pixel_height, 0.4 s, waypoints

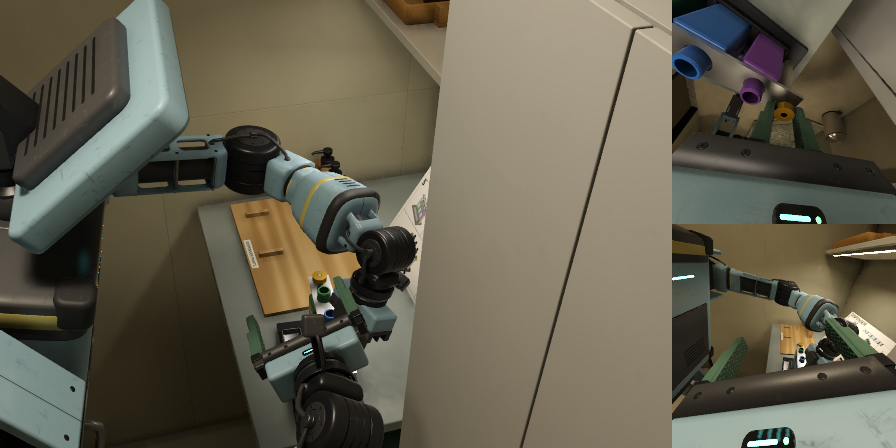R -35 671 708, -26 7 96, 90 -34 26, 110. L 32 934 869, -29 94 -19, 52 -2 -85, 26. Base. Camera 1081, 1 60 80, 100 -2 0

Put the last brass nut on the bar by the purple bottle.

R296306410 L342356146500500500474 B500500500
